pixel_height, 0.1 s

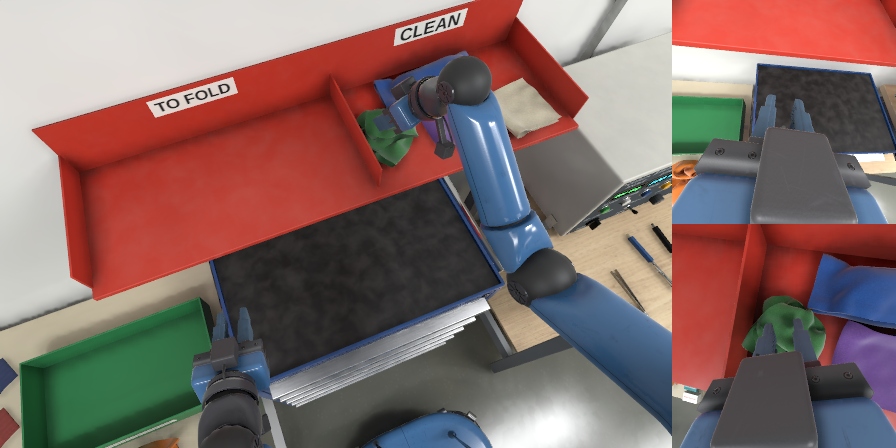R 87 615 532, -39 81 43, 75 0 66, 26. L -175 635 143, -20 53 82, 97 0 24, 24. Base. Camera 991, -2 90 44, 100 2 0

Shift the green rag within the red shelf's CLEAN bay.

R390120388502500502493 L233321357500500500500 B500500500
